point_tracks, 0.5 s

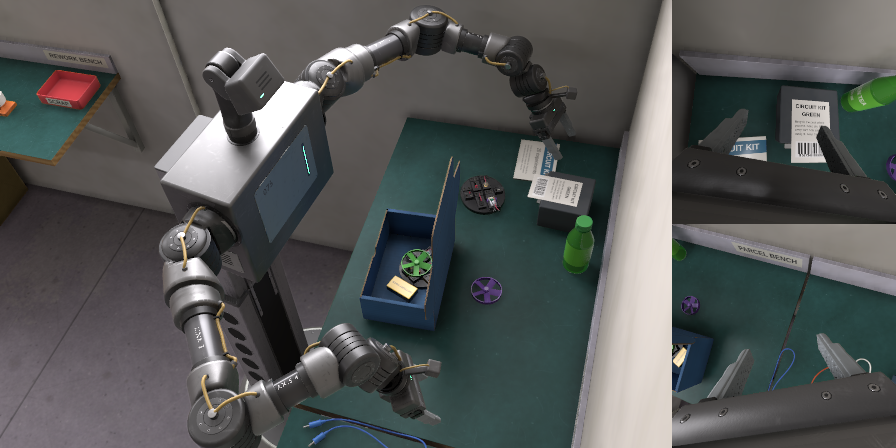R 177 338 1430, 56 44 70, 19 76 -62, 84. L 612 -217 1969, 56 73 39, -52 68 -51, 91. Base. Camera 1664, -13 -62 -78
0: (394.9, 378.8, 1.346)
1: (418.9, 373.0, 1.463)
2: (433.2, 421.3, 1.398)
10: (542.7, 107.0, 1.922)
11: (555.4, 155.5, 1.940)
12: (570.4, 129.6, 1.997)
base: (0.000, 0.000, 0.000)

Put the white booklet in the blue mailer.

0: (395.0, 378.8, 1.346)
1: (418.9, 373.0, 1.463)
2: (433.3, 421.3, 1.398)
10: (545.0, 119.6, 2.028)
11: (561.5, 163.0, 2.055)
12: (568.3, 135.5, 2.117)
